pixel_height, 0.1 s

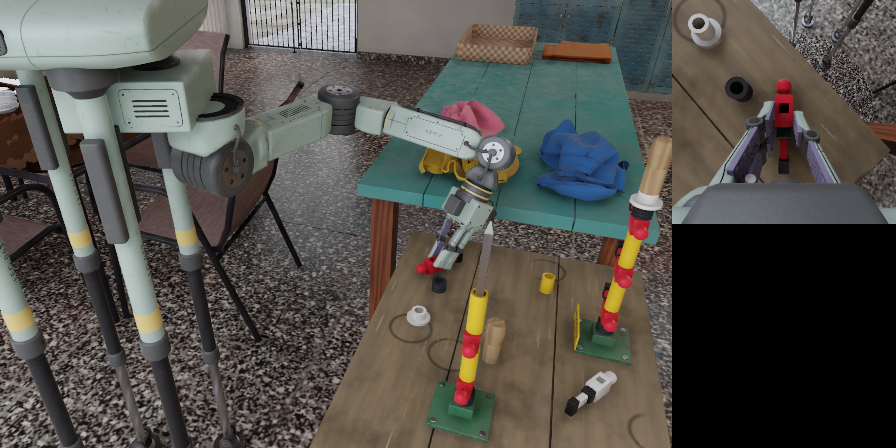R 214 667 954, -43 88 -22, -46 0 89, 22. Base. Camera 697, -1 52 85, 100 2 0

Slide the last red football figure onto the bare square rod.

R439254033500500500478 B500500500
